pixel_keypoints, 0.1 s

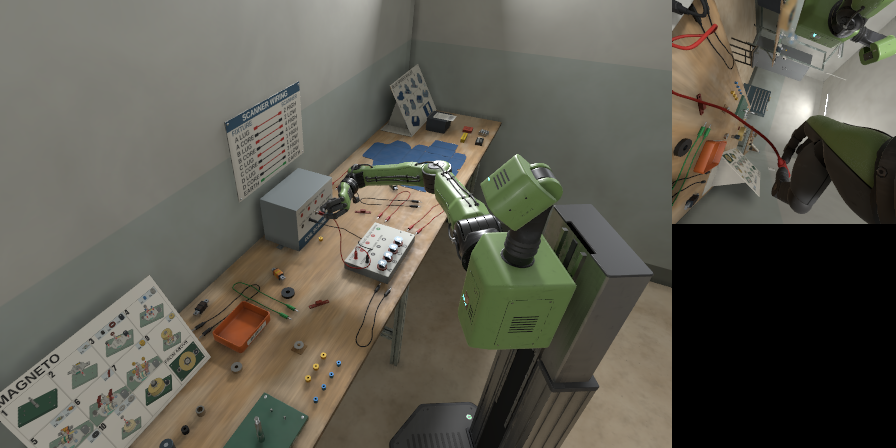R -49 -31 1403, -88 45 -18, 36 37 -86, 1, tips 19 34 107, 20 56 108, 6 45 63, -10 43 55. Base. Camera 1059, -1 -79 -61

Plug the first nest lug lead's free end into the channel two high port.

R518457513486481512487481518t501508496i500491494m500500500r500499500 B500500500
